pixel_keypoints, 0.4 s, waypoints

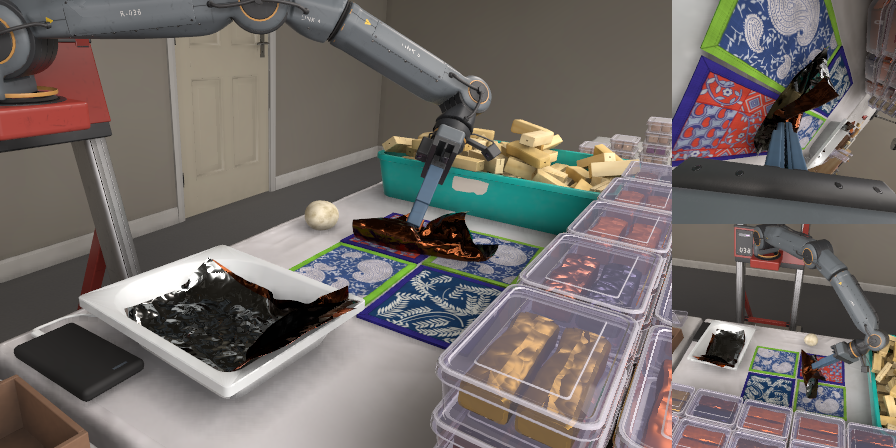R 138 -5 921, -41 85 -33, 1 -36 -93, 2. Camera 352, 4 -94 -34

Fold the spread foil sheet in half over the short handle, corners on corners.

R601408496575494499578486493
